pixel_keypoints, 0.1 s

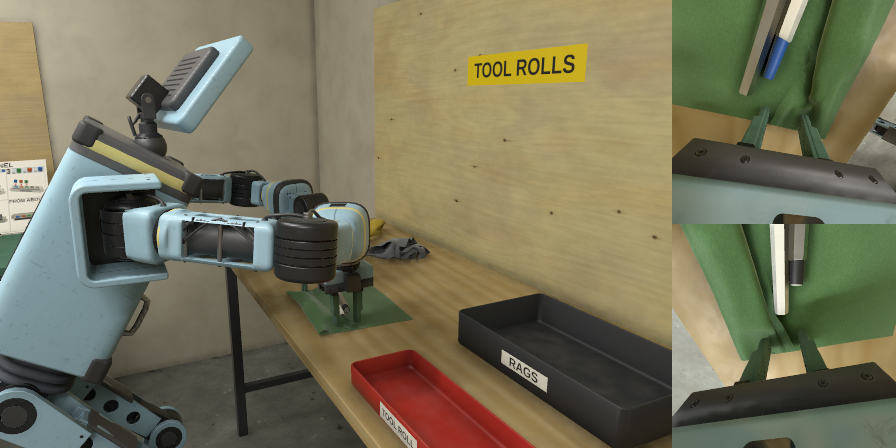R 24 207 1179, 3 97 25, 92 -13 37, 39. L -56 162 1379, 2 97 23, -93 11 -36, 40. Base. Camera 501, -2 -97 -24

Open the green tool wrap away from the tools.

R508564501497645501522637501 L476527501 B500500500
